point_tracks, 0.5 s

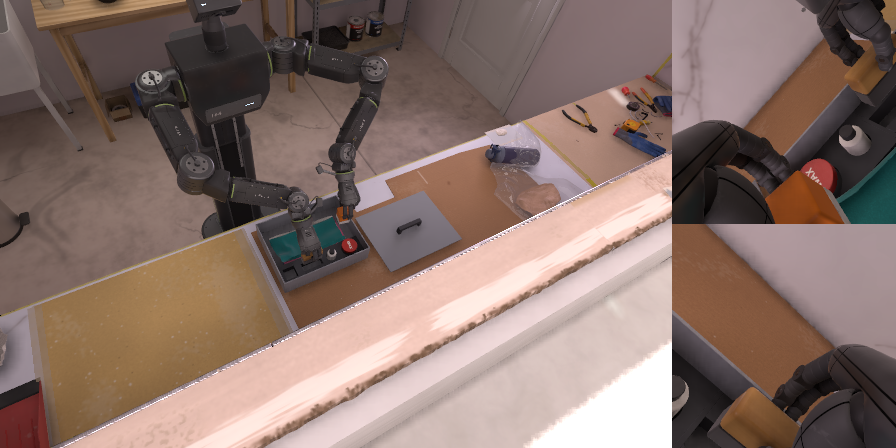R -77 92 1307, -7 55 83, 46 76 -46, 21, tips 13 22 104, 20 56 105, 6 56 105, -8 35 47, -19 35 42. L 27 -43 1364, -5 61 79, -30 -77 57, 33, tips 13 -16 104, 20 -61 105, 5 -61 105, -8 -35 47, -18 -35 42. Base. Camera 1248, 7 -56 -83
0: (312.4, 231.5, 1.207)
1: (308.8, 246.2, 1.316)
2: (314.2, 256.1, 1.297)
3: (0.013, 0.022, 0.104)
4: (0.020, 0.056, 0.105)
5: (0.006, 0.056, 0.105)
6: (-0.008, 0.035, 0.047)
7: (-0.019, 0.035, 0.042)
10: (345.7, 186.7, 1.268)
11: (340.6, 204.7, 1.379)
12: (345.5, 216.4, 1.349)
13: (0.013, -0.016, 0.104)
14: (0.020, -0.061, 0.105)
15: (0.005, -0.061, 0.105)
16: (-0.008, -0.035, 0.047)
17: (-0.018, -0.035, 0.042)
base: (0.000, 0.000, 0.000)

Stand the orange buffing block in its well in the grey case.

0: (313.0, 231.4, 1.210)
1: (310.4, 248.1, 1.315)
2: (313.9, 254.4, 1.303)
3: (0.015, 0.039, 0.099)
4: (0.020, 0.047, 0.102)
5: (0.005, 0.048, 0.102)
6: (-0.009, 0.036, 0.047)
7: (-0.018, 0.035, 0.042)
10: (345.6, 186.6, 1.268)
11: (341.3, 206.3, 1.374)
12: (344.8, 214.7, 1.353)
13: (0.013, -0.034, 0.100)
14: (0.019, -0.053, 0.103)
15: (0.005, -0.052, 0.102)
16: (-0.009, -0.036, 0.047)
